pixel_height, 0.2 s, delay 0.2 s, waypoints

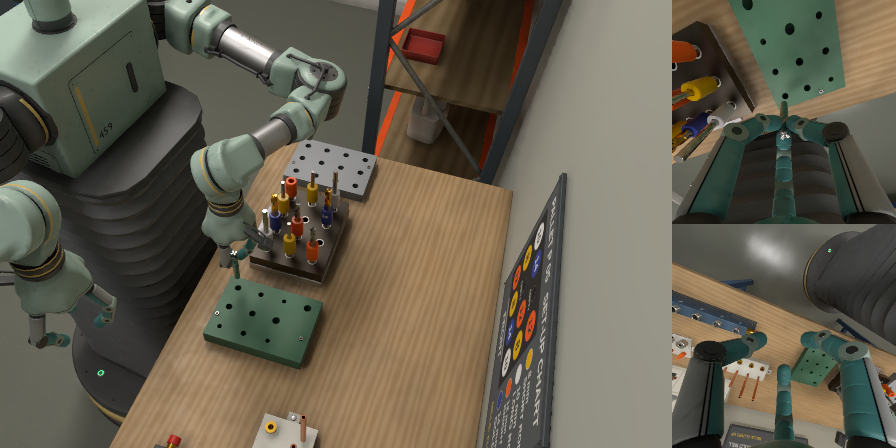R -341 761 409, 0 100 0, 41 0 91, 45, tips 0 -31 146, 26 15 146, -26 15 146. L -149 897 629, 0 100 0, -14 0 -99, 6, tips 0 12 146, 10 -6 146, -9 -5 146. Base. Camera 1041, 4 78 62, 100 -5 0

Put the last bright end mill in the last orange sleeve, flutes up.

R076321280500500500501t500500500i500500500m500500500 L244197244500491500494t500490495i487507492m513507492 B500500500
